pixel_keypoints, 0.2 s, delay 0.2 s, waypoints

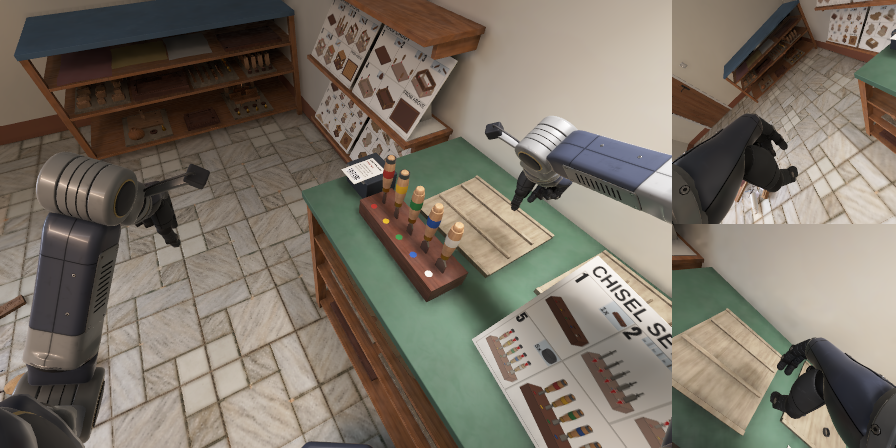R 415 -53 716, 1 64 77, 80 -46 38, 34, tips 15 23 124, 24 71 125, 7 71 125, -10 40 66, -21 39 59. L -290 13 573, 0 65 76, 38 70 -60, 17, tips 15 -25 125, 15 -69 126, 6 -43 74, -10 -41 66, -21 -39 59. Base. Camera 716, 0 -65 -76

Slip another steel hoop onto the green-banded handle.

R735421496699489499711475495t500501500i500499500m500500500r500500500l500500500 L307434501337520501337498501t500501500i500500500m500500500r500500500l500500500 B499499500
